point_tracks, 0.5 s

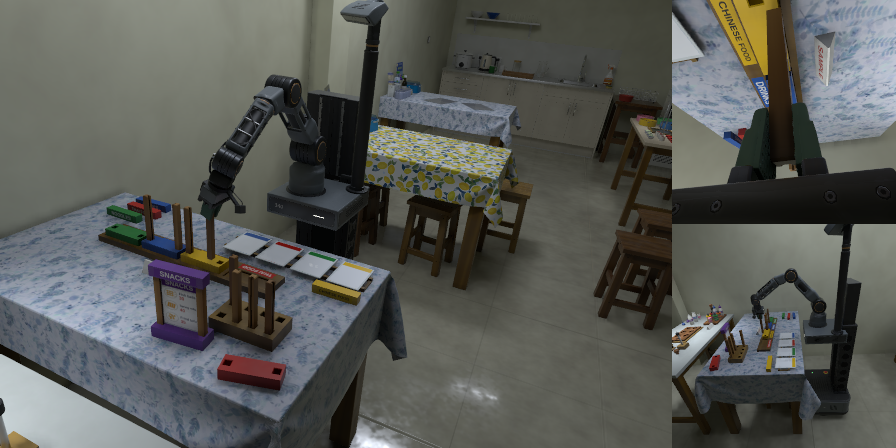R -386 -36 1451, -42 74 53, -42 36 -83, 17. Base. Camera 839, 8 -90 -42
0: (220.0, 180.5, 1.387)
1: (212.5, 209.3, 1.466)
2: (204.6, 213.5, 1.435)
base: (0.000, 0.000, 0.000)

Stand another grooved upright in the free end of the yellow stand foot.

0: (225.3, 180.2, 1.397)
1: (216.1, 210.0, 1.468)
2: (212.0, 212.2, 1.451)
